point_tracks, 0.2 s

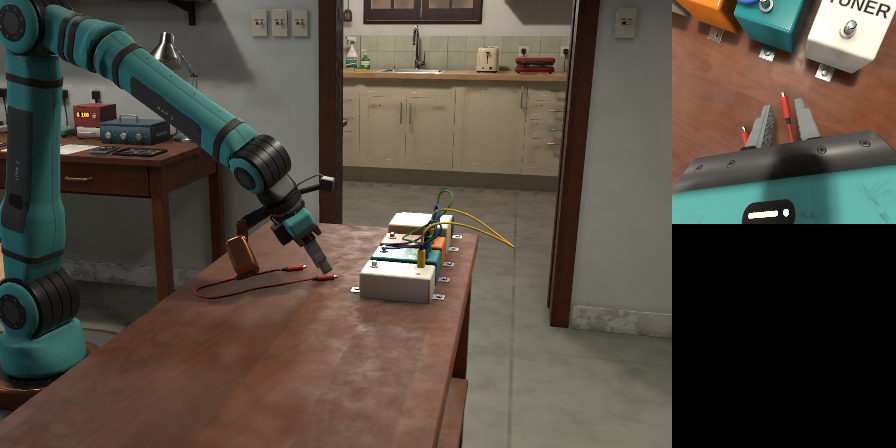R -26 74 1315, 47 80 38, 32 25 -91, 31. Camera 452, 0 -96 -26
0: (289.2, 210.9, 1.269)
1: (316.9, 258.3, 1.338)
2: (325.1, 266.4, 1.291)

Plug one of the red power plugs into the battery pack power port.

0: (289.4, 218.6, 1.273)
1: (317.2, 265.6, 1.341)
2: (325.1, 273.9, 1.295)
